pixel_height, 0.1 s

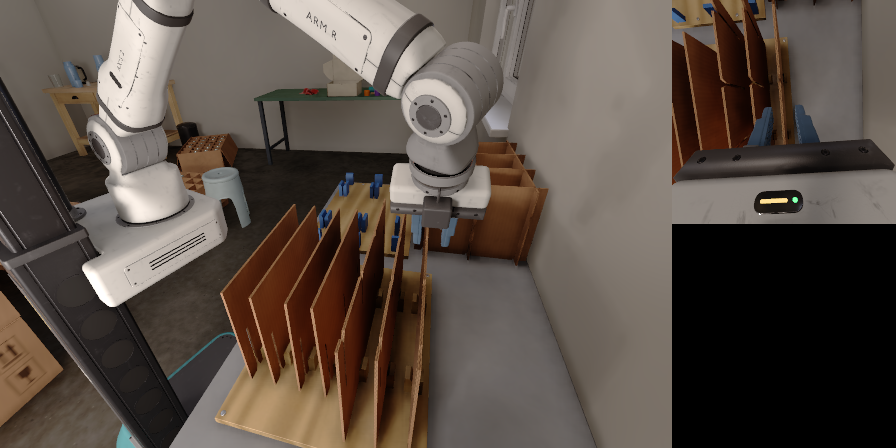R 126 260 387, 11 93 36, 96 -1 -27, 29. Base. Camera 502, -3 52 86, 100 6 0

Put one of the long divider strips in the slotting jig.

R428238234
